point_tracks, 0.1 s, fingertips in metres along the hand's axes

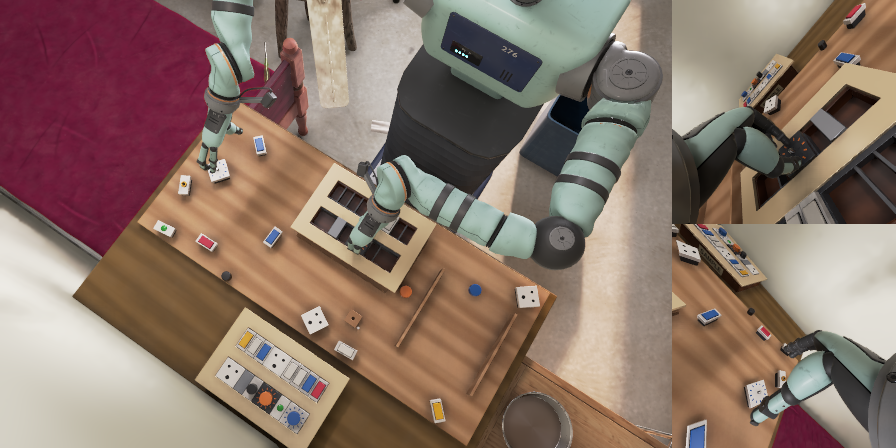R -229 -153 1001, 0 25 97, -55 81 -21, 81, tips 13 -10 103, 18 89 104, 3 90 105. L 50 34 1045, -1 25 97, 55 -81 22, 11, tips 13 -23 104, 13 -56 105, 5 -37 63. Base. Camera 1107, 0 -24 -97
0: (209.4, 122.4, 0.885)
1: (238.4, 129.7, 1.012)
2: (209.2, 167.6, 0.991)
3 thumb: (0.013, -0.010, 0.103)
4 index: (0.018, 0.089, 0.104)
5 middle: (0.003, 0.090, 0.105)
10: (362.1, 225.3, 0.929)
11: (362.4, 233.1, 1.049)
12: (354.5, 244.9, 1.042)
13 thumb: (0.013, -0.023, 0.104)
14 index: (0.013, -0.056, 0.105)
15 middle: (0.005, -0.037, 0.063)
base: (0.000, 0.000, 0.000)

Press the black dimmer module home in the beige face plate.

0: (208.6, 123.2, 0.885)
1: (237.8, 130.4, 1.012)
2: (208.5, 168.4, 0.991)
10: (361.5, 226.7, 0.936)
11: (363.4, 232.6, 1.056)
12: (353.5, 247.5, 1.048)
13 thumb: (0.013, -0.015, 0.105)
14 index: (0.013, -0.064, 0.105)
